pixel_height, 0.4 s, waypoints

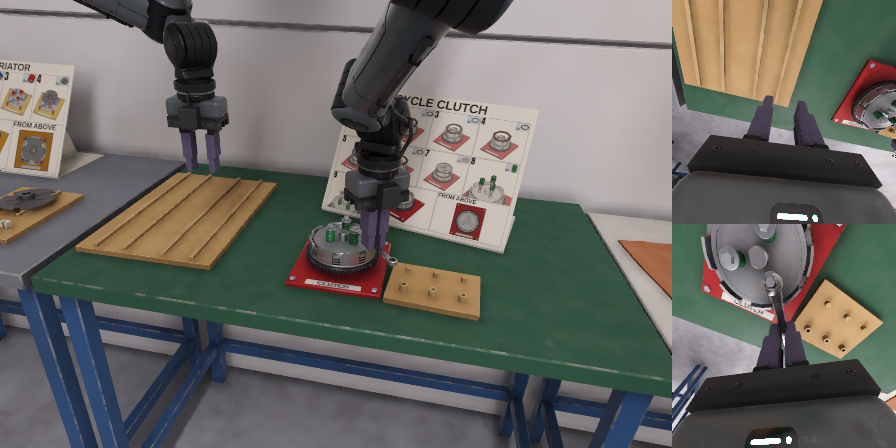R 76 389 694, 0 100 0, 90 0 43, 10. L -237 311 825, 0 100 0, 99 0 -12, 32. Base. Camera 488, 1 46 89, 100 -3 0

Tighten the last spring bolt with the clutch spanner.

R365239099499523500490 L202163177 B500500500
